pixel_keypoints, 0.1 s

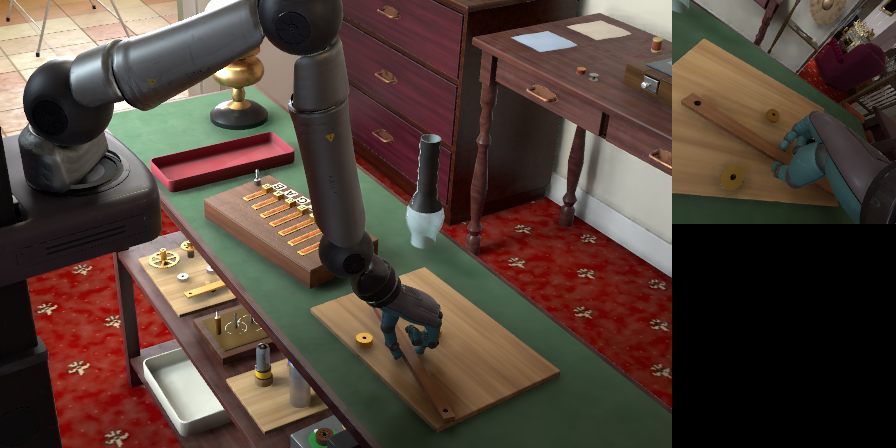R 112 192 1473, -2 86 51, 95 -14 28, 12, tips 14 28 124, 15 66 125, 6 43 74, -10 40 66, -22 39 59. Base. Camera 940, 2 -86 -51

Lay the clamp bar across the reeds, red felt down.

R576589501564688501580683501t500500500i500500500m500500500r500500499l500500499 B500500500
